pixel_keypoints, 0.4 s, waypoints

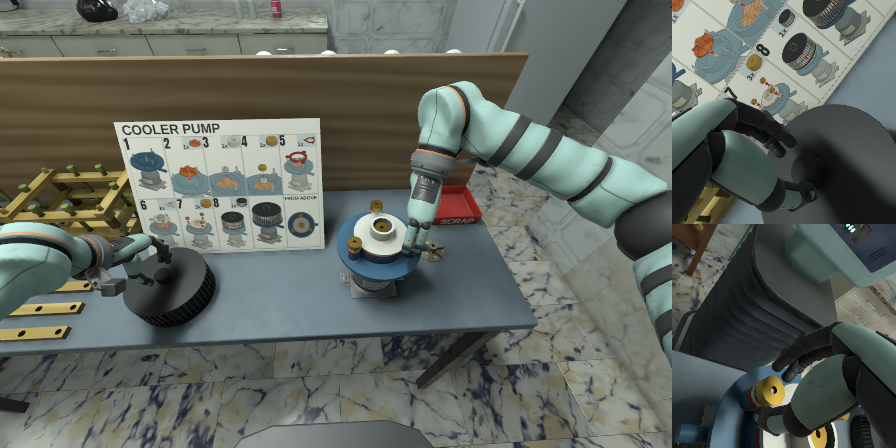R 135 25 469, -1 65 76, -42 69 -59, 34, tips 12 16 104, 20 63 105, 5 63 105. L -344 87 520, 0 66 75, -12 75 -65, 36, tips 13 -15 105, 20 -63 106, 5 -63 105. Base. Head -2 41. Camera 552, 1 -65 -76

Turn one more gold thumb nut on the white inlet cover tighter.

R595445509580508503573537512t501505500i500495500m500495500 L283506500t500500500i500500500m500499500
